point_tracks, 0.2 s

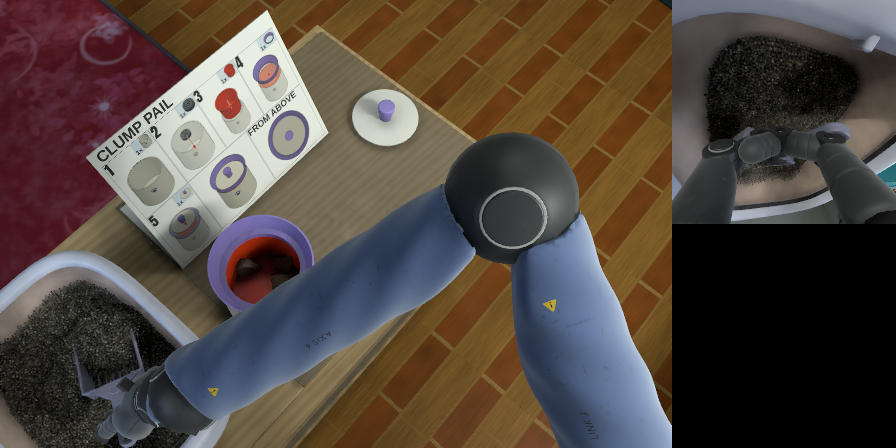R -336 299 1029, -45 29 84, -47 72 -50, 0, tips 0 -4 166, 15 -25 118, -15 32 178. Base. Camera 1173, 0 -40 -92
0: (145.1, 400.9, 0.928)
1: (134.5, 399.4, 1.034)
2: (126.8, 410.0, 1.024)
3: (0.000, -0.004, 0.166)
4: (0.015, -0.025, 0.118)
5: (-0.015, 0.032, 0.178)
base: (0.000, 0.000, 0.000)

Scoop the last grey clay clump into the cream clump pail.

0: (144.0, 404.8, 0.925)
1: (127.0, 395.6, 1.029)
2: (120.3, 406.9, 1.020)
3: (0.000, 0.003, 0.162)
4: (0.015, -0.024, 0.120)
5: (-0.015, 0.014, 0.173)
